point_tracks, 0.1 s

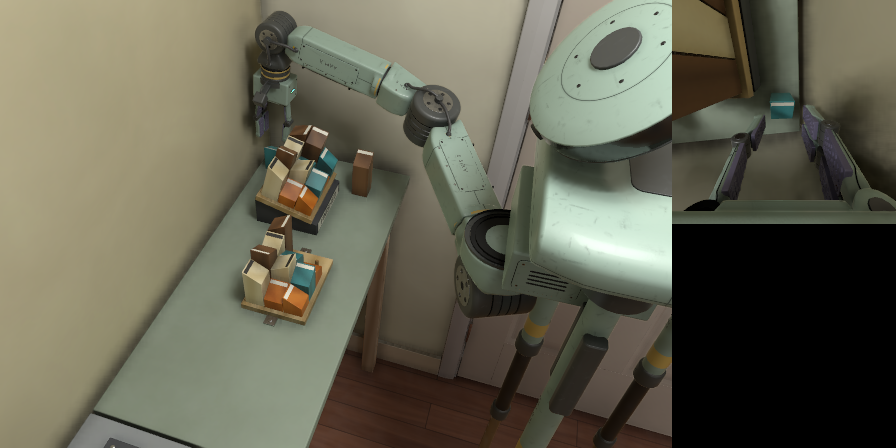R -144 -219 1418, -9 70 71, -92 -33 21, 47. Base. Camera 932, 2 -72 -69
0: (274.1, 84.4, 1.333)
1: (286.2, 133.1, 1.411)
2: (260.2, 124.4, 1.425)
base: (0.000, 0.000, 0.000)

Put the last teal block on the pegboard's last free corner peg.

0: (274.0, 88.3, 1.339)
1: (286.0, 136.5, 1.417)
2: (260.1, 127.9, 1.431)
